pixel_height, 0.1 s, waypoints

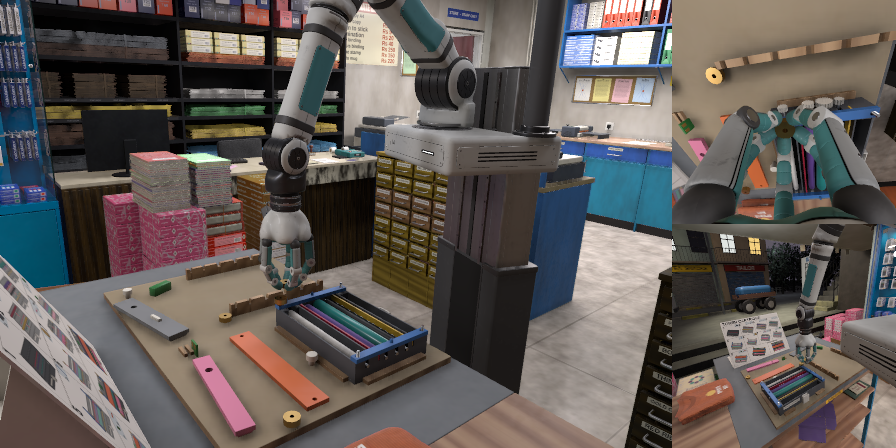R -93 384 921, -1 100 -1, 91 0 -42, 21, tips 0 -17 147, 17 -6 147, 11 16 147, -11 15 146, -16 -5 146. Base. Camera 485, 1 27 96, 100 -2 0

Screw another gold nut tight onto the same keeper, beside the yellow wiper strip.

R318273101501429499485t500508496i487504493m495489495r507490494l508504496 B501500500
